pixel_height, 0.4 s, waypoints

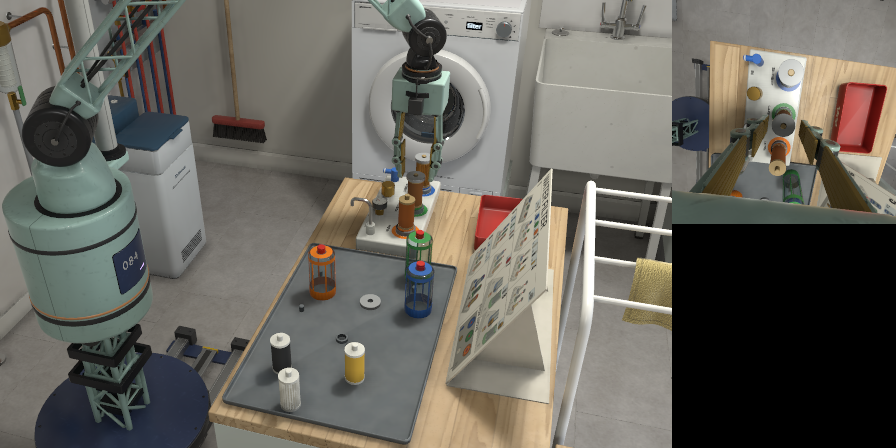R 182 875 1555, 0 100 0, 96 0 -30, 62. Base. Camera 1035, -1 55 83, 100 2 0

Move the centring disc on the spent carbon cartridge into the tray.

R416168158499499499500 B500499500
